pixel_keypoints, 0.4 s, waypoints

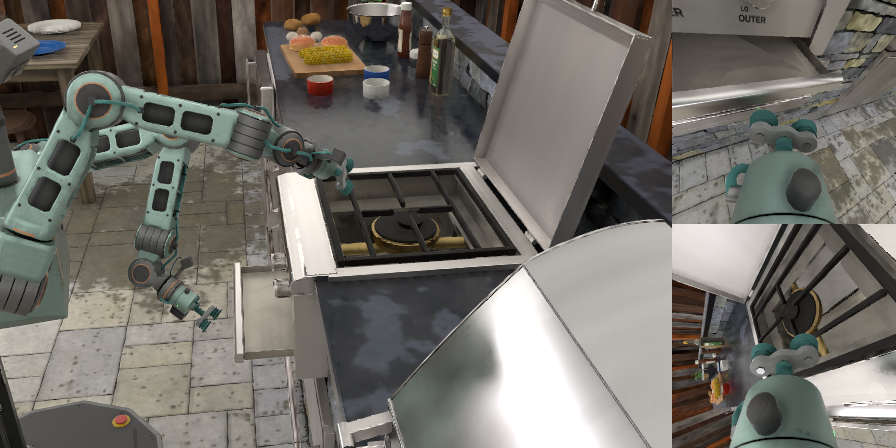R 23 -97 1434, 66 26 70, -3 95 -32, 40. L -283 222 1612, 81 58 -5, -38 45 -81, 40. Camera 1682, 0 -88 -48

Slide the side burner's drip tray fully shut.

R470400499511408499510449499 L366602508403657509414636509
